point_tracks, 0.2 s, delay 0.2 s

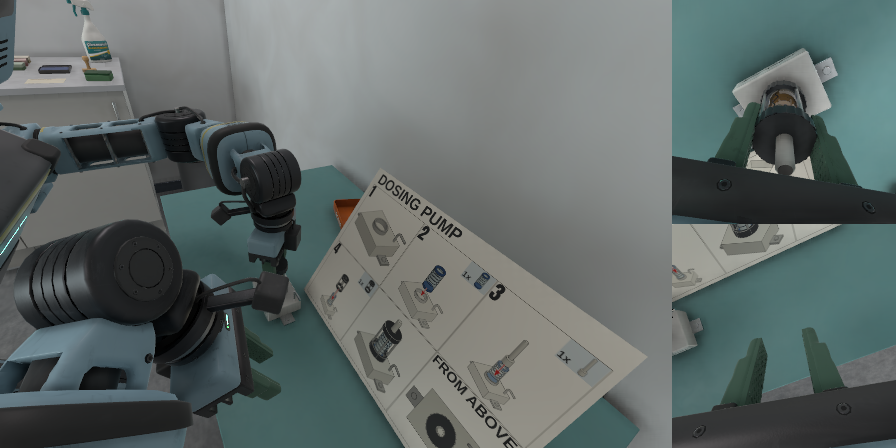R -82 168 353, 36 63 69, 35 59 -73, 34. L -115 91 588, -8 79 61, 18 -59 79, 43. Base. Camera 515, 9 -80 -60
0: (192.8, 328.0, 0.271)
1: (259.3, 348.7, 0.373)
2: (267.9, 392.7, 0.334)
10: (272.2, 221.1, 0.515)
11: (280.0, 259.4, 0.613)
12: (268.9, 283.0, 0.564)
base: (0.000, 0.000, 0.000)

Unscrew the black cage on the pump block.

0: (192.3, 328.1, 0.271)
1: (259.0, 348.7, 0.373)
2: (267.6, 392.8, 0.334)
10: (271.5, 221.3, 0.515)
11: (267.6, 262.3, 0.604)
12: (281.1, 279.8, 0.572)
